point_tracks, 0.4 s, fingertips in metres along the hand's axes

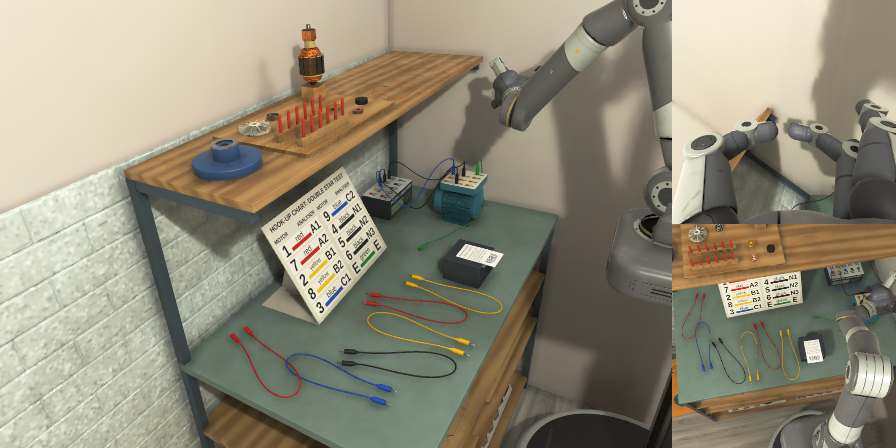R 516 -446 1551, 17 -57 80, 68 66 32, 11, tips 0 -20 157, 30 101 174, 0 15 159, -30 104 172. Base. Camera 910, -6 -87 -49
0: (510.8, 88.7, 1.454)
1: (503.9, 70.3, 1.546)
2: (509.8, 78.1, 1.556)
3 thumb: (0.000, -0.020, 0.157)
4 index: (0.030, 0.101, 0.174)
5 middle: (0.000, 0.015, 0.159)
6 ring: (-0.030, 0.104, 0.172)
base: (0.000, 0.000, 0.000)

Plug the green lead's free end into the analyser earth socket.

0: (501.2, 122.5, 1.470)
1: (491.9, 103.4, 1.565)
2: (500.2, 114.1, 1.578)
3 thumb: (0.000, -0.025, 0.158)
4 index: (0.030, 0.125, 0.157)
5 middle: (0.000, 0.023, 0.161)
6 ring: (-0.030, 0.125, 0.157)
